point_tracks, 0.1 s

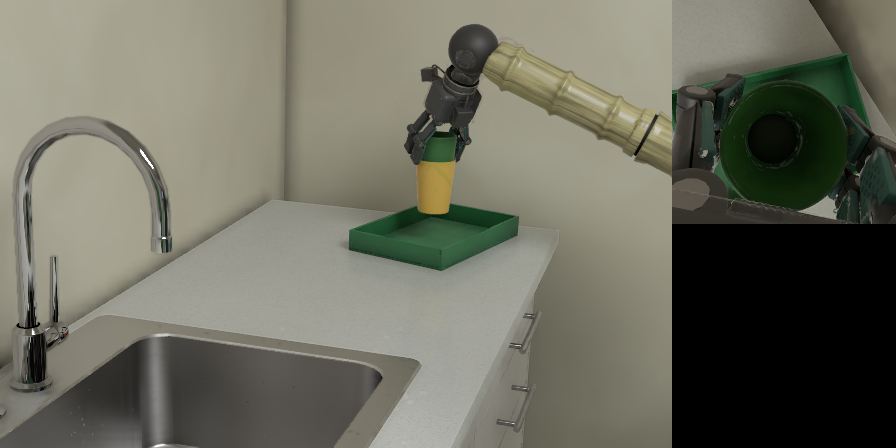R 182 -140 2091, -24 70 67, 91 -8 41, 72. Camera 598, 3 -96 -26
0: (452.5, 98.1, 2.011)
1: (410.8, 149.4, 2.072)
2: (453.7, 146.6, 2.110)

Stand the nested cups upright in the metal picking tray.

0: (451.6, 97.1, 2.007)
1: (411.8, 148.6, 2.071)
2: (451.9, 145.8, 2.106)
